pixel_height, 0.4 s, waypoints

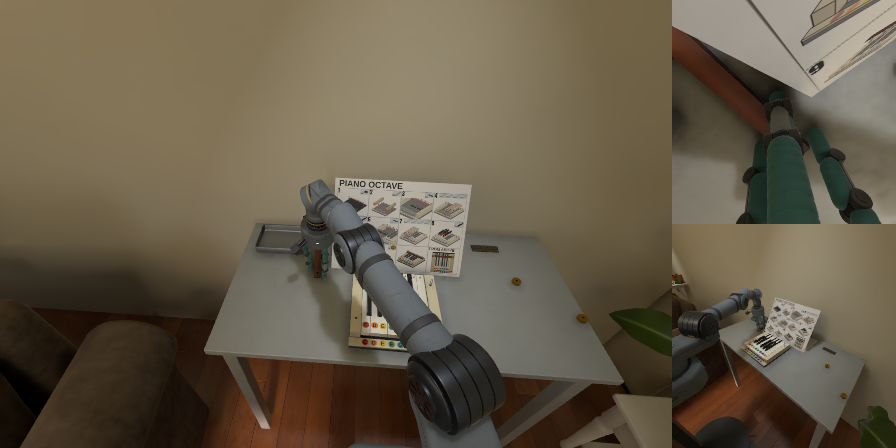R -54 782 662, -1 100 3, 100 1 0, 46. Base. Camera 800, 0 67 75, 100 0 0

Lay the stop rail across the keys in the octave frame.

R319266018500500500477 B500500500
